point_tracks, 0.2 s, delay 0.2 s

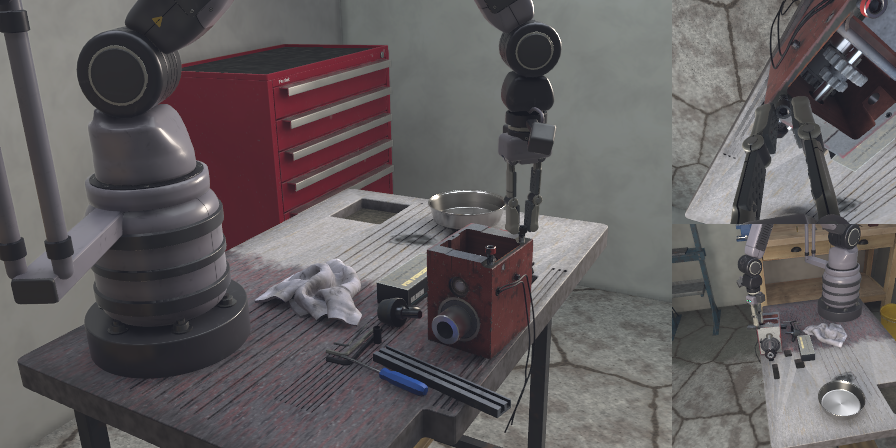R 222 -7 852, 5 94 35, -98 12 -18, 11. Camera 441, -6 -94 -34
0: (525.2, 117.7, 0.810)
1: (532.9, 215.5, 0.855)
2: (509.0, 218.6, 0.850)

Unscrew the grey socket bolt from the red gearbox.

0: (526.5, 117.8, 0.809)
1: (523.8, 214.5, 0.860)
2: (521.1, 220.1, 0.842)
